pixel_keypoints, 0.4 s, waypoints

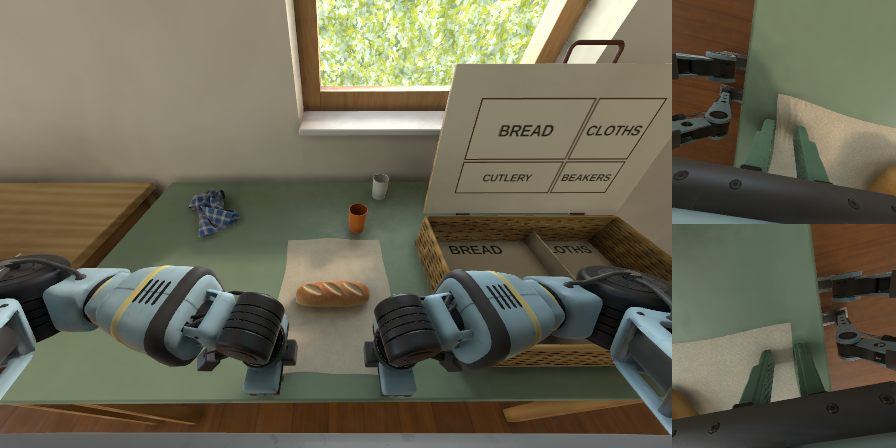R 94 287 445, 1 71 71, 1 71 -71, 25. L -113 285 447, -1 71 71, -1 -71 71, 24. Base. Head 0 45. Camera 530, 0 -71 -70

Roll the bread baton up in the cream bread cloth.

R556684507544698499547729511 L430683508444697498441727513 B500500500 E500501
